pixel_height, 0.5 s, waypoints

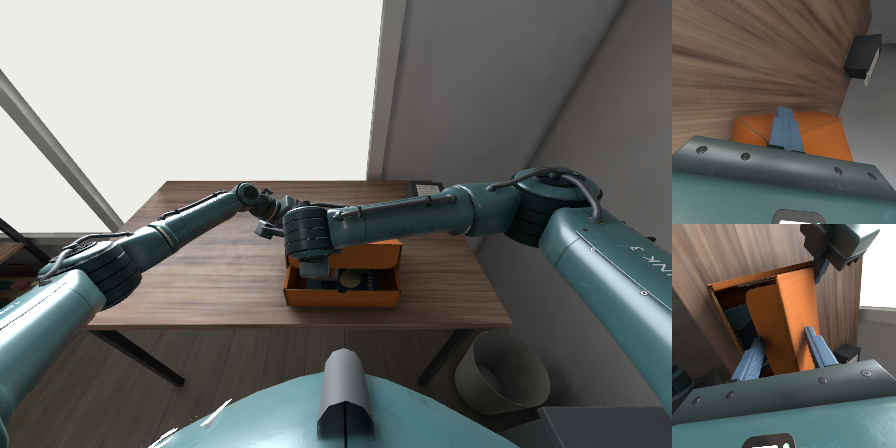R -34 387 342, 1 82 58, 2 -58 82, 55. L -82 484 519, 68 70 23, 72 -70 -2, 0. Base. Camera 545, 0 67 74, 100 0 0

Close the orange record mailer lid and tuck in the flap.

R320265117495500500499 L308227061500500500500 B500500500
